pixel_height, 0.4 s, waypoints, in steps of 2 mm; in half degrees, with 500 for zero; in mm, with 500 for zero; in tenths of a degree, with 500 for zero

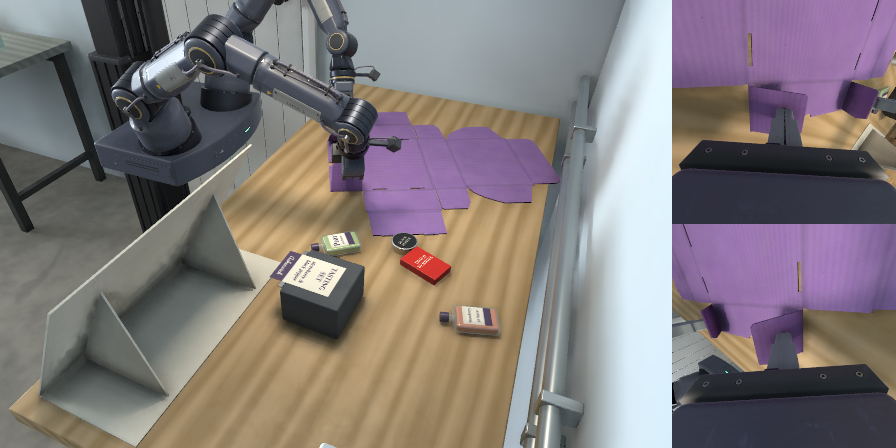R 33 636 997, -3 85 52, 4 52 -85, 0. L 23 638 1211, 2 86 -51, 4 -51 -86, 0. Base. Camera 1459, 0 62 78, 100 0 0

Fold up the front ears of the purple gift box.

R348175399479500498501 L343140399521500501505 B500500500
